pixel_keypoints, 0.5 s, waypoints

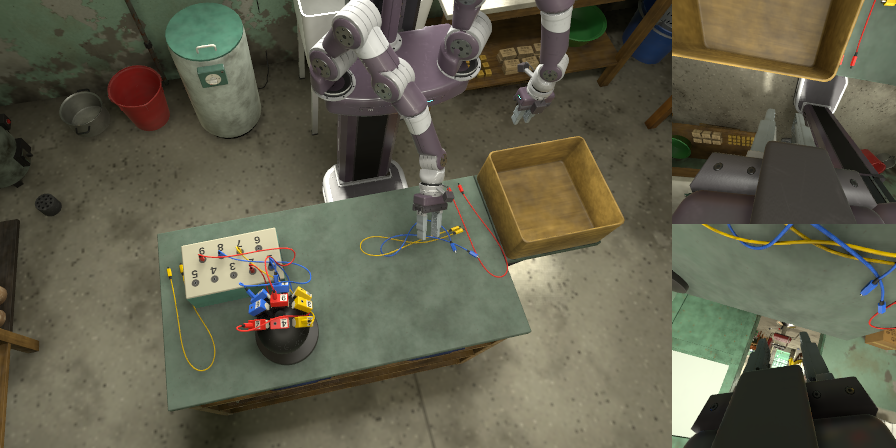R 276 29 1414, 0 96 28, 84 -14 52, 44. L 571 -327 1460, -3 41 91, -98 16 -10, 26. Base. Camera 1446, 1 -41 -91

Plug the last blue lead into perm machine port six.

R610461555606517570625508552 L699302500 B500500500
